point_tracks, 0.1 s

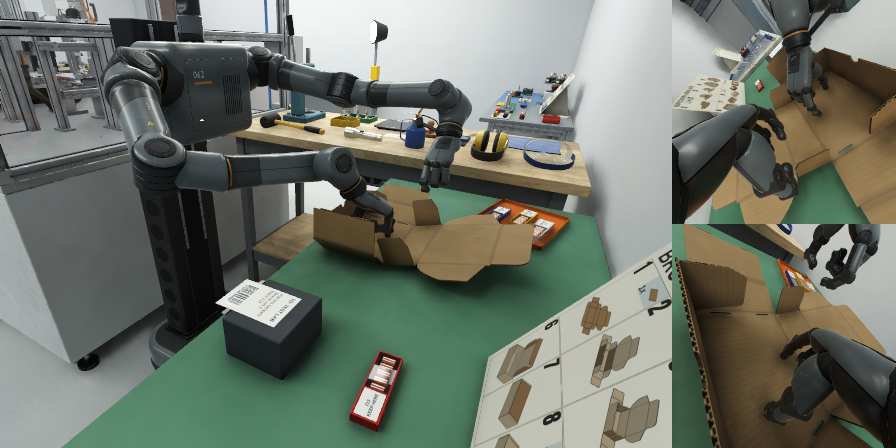R 93 29 931, -3 89 45, 99 -4 14, 46, tips 17 4 123, 27 89 124, 6 44 75, -13 40 67. L 251 -88 953, 4 91 41, 46 -38 80, 21, tips 17 -20 107, 26 -72 109, 6 -44 75, -13 -40 67. Base. Camera 1275, 3 -90 -44
0: (375.7, 190.2, 0.877)
1: (359.1, 234.9, 0.926)
2: (384.6, 233.8, 0.936)
3: (0.017, 0.004, 0.123)
4: (0.027, 0.089, 0.124)
5: (0.006, 0.044, 0.075)
6: (-0.013, 0.040, 0.067)
10: (435.3, 142.6, 0.903)
11: (433.9, 186.5, 0.969)
12: (430.0, 191.4, 0.936)
13: (0.017, -0.020, 0.107)
14: (0.026, -0.072, 0.109)
15: (0.006, -0.044, 0.075)
16: (-0.013, -0.040, 0.067)
base: (0.000, 0.000, 0.000)

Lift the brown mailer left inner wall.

0: (374.7, 193.6, 0.880)
1: (359.5, 238.1, 0.930)
2: (383.4, 236.7, 0.939)
3: (0.018, 0.008, 0.123)
4: (0.027, 0.088, 0.123)
10: (435.8, 143.1, 0.903)
11: (434.4, 187.1, 0.969)
12: (430.5, 192.0, 0.936)
14: (0.026, -0.073, 0.110)
